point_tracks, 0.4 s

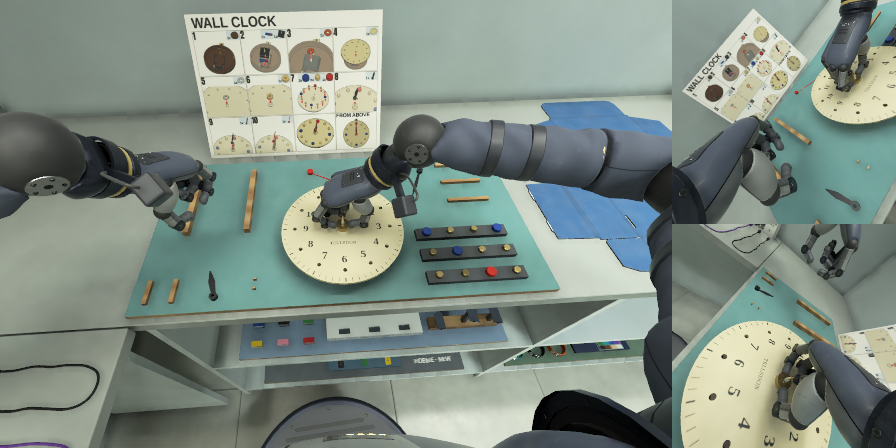R 12 5 584, 0 60 80, -99 -8 6, 10, tips 16 29 106, 21 63 108, 7 44 71, -10 40 63, -21 39 57. L -220 -19 486, 0 60 80, -36 75 -56, 11, tips 17 -29 107, 18 -65 108, 7 -44 74, -10 -41 66, -21 -39 60. Camera 518, 0 -60 -80
0: (342.4, 180.7, 0.488)
1: (349.0, 226.1, 0.583)
2: (333.5, 224.8, 0.585)
3: (0.016, 0.029, 0.106)
4: (0.021, 0.063, 0.108)
5: (0.007, 0.044, 0.071)
6: (-0.010, 0.040, 0.063)
7: (-0.021, 0.039, 0.057)
10: (162.5, 151.6, 0.390)
11: (190.7, 218.0, 0.477)
12: (202.5, 204.0, 0.494)
13: (0.017, -0.029, 0.107)
14: (0.018, -0.065, 0.108)
15: (0.007, -0.044, 0.074)
16: (-0.010, -0.041, 0.066)
17: (-0.021, -0.039, 0.060)

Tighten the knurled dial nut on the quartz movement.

0: (342.6, 181.1, 0.488)
1: (346.0, 227.6, 0.581)
2: (336.7, 223.7, 0.586)
3: (0.020, 0.050, 0.096)
4: (0.022, 0.042, 0.095)
5: (0.007, 0.044, 0.067)
6: (-0.010, 0.041, 0.058)
7: (-0.021, 0.039, 0.053)
10: (162.0, 151.8, 0.389)
11: (190.3, 218.3, 0.477)
12: (202.3, 204.1, 0.494)
13: (0.018, -0.029, 0.107)
16: (-0.010, -0.040, 0.066)
